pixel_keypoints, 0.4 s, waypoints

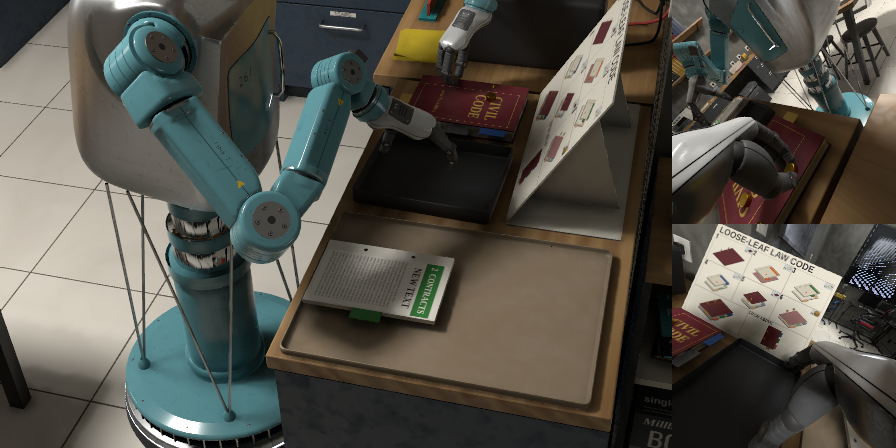R 139 -123 1792, 16 53 83, 94 17 -29, 96, tips 15 -12 123, 21 106 124, 4 106 125. L 236 -295 2087, 5 77 64, 62 -53 58, 10, tips 14 -35 123, 23 -60 124, 7 -60 124. Base. Camera 1143, -5 -78 -63

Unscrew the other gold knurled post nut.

R573326500 L617197501615274500618281501t502492497i500503499m500504498 B500500500
